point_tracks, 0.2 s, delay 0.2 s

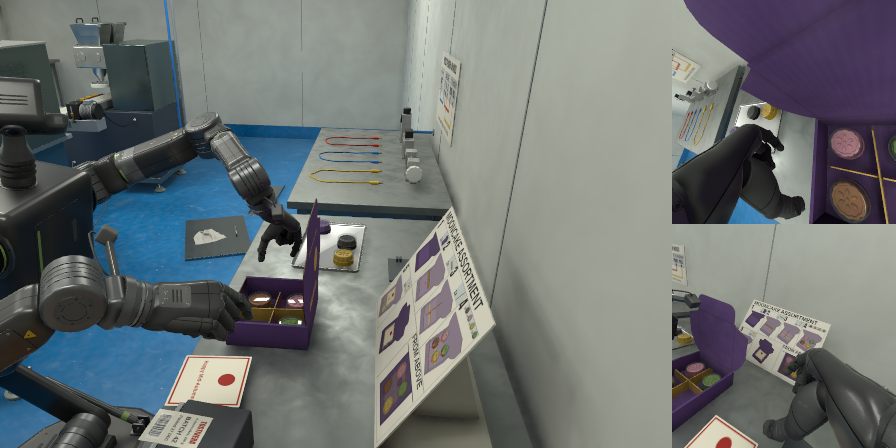R -177 151 726, 21 58 79, 95 -31 -2, 48, tips 15 4 125, 15 90 126, 6 44 74, -10 41 66, -21 39 60. L -138 72 1130, -25 86 44, -79 9 -61, 48, tips 15 -3 124, 15 -90 125, 6 -43 74, -10 -40 66, -22 -39 59. Base. Camera 656, 2 -91 -42
0: (183.5, 284.1, 0.631)
1: (198.8, 328.3, 0.727)
2: (240.6, 314.6, 0.725)
3: (0.015, 0.004, 0.125)
4: (0.015, 0.090, 0.126)
5: (0.006, 0.044, 0.074)
6: (-0.010, 0.041, 0.066)
7: (-0.021, 0.039, 0.060)
10: (287.4, 209.2, 1.077)
11: (264.7, 255.2, 1.109)
12: (289.4, 251.6, 1.151)
13: (0.015, -0.003, 0.124)
14: (0.015, -0.090, 0.125)
15: (0.006, -0.043, 0.074)
16: (-0.010, -0.040, 0.066)
17: (-0.022, -0.039, 0.059)
base: (0.000, 0.000, 0.000)

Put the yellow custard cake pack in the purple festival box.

0: (183.2, 284.2, 0.631)
1: (198.5, 328.4, 0.726)
2: (240.5, 314.7, 0.724)
5: (0.006, 0.044, 0.075)
7: (-0.021, 0.039, 0.059)
10: (316.9, 194.8, 1.168)
11: (295.7, 239.3, 1.190)
12: (320.4, 239.9, 1.221)
17: (-0.021, -0.039, 0.059)
